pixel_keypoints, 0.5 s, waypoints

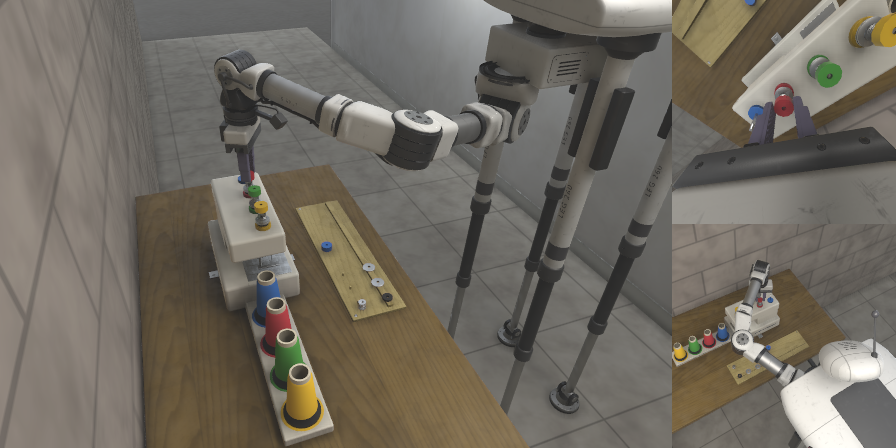R -192 -114 1076, -1 81 59, -11 58 -81, 26. Base. Camera 775, 0 -81 -58

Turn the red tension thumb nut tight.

R406344500407412499416428499 B500500500
